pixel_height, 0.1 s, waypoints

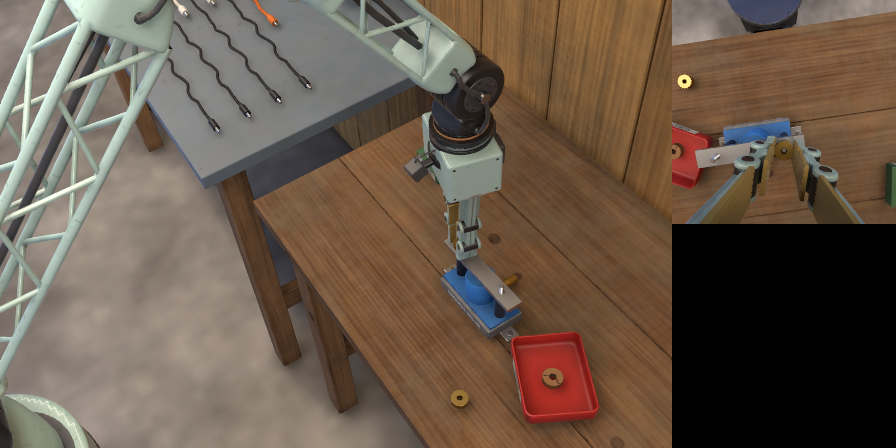R 83 1017 806, 1 100 0, -24 0 97, 26. Camera 1140, -9 76 64, 99 12 0

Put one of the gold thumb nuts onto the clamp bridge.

R461238122500562501491
